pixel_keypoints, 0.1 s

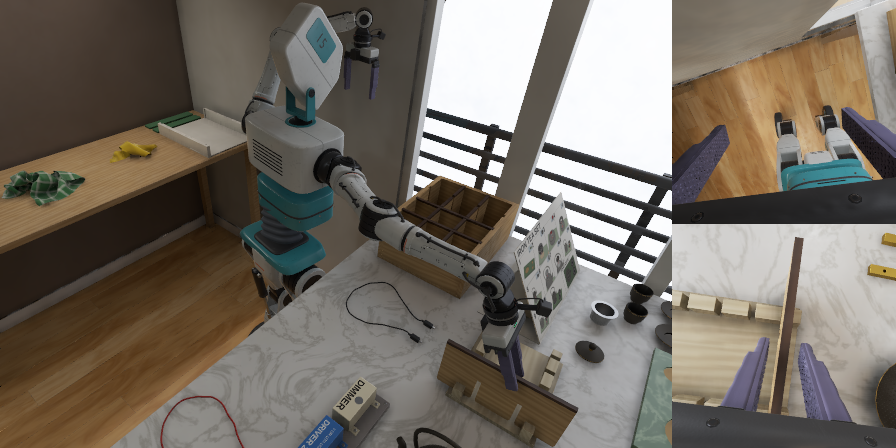R 400 344 957, 30 89 34, -59 45 -67, 34. L 90 -516 1653, -3 81 59, 66 46 -60, 128. Base. Camera 982, 4 -81 -59

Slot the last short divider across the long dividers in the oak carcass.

R663683527 L524253500 B500500500
